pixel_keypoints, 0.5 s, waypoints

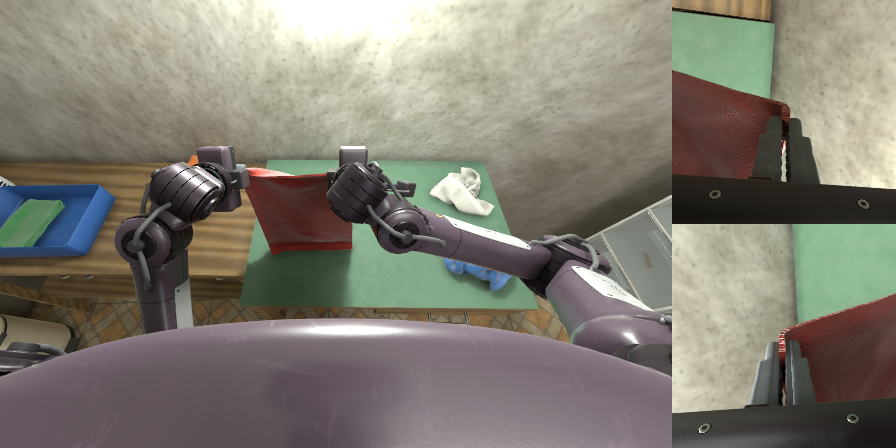R 29 -115 543, 0 -35 94, 0 94 35, 3. L -208 -115 542, 0 -35 94, 0 -94 -35, 3. Base. Head 0 60. Camera 779, 0 -50 -87

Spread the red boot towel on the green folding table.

R514430619512413598511422593 L392430619412412599412422593 B500500500 E500500
